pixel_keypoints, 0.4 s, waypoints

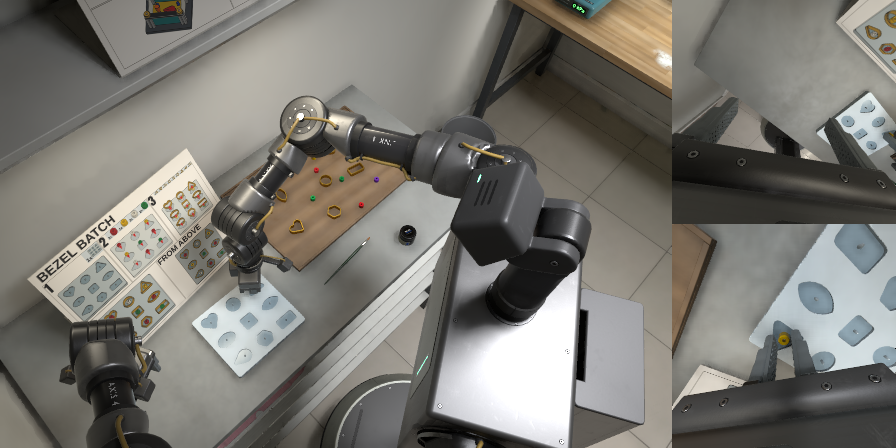R -200 146 1351, -4 52 85, 7 85 -52, 19. L -366 325 1045, -4 52 86, 27 -82 51, 110. Base. Camera 1267, 4 -52 -86

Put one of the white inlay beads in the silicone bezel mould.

R416547487419571489420592489 B500500500
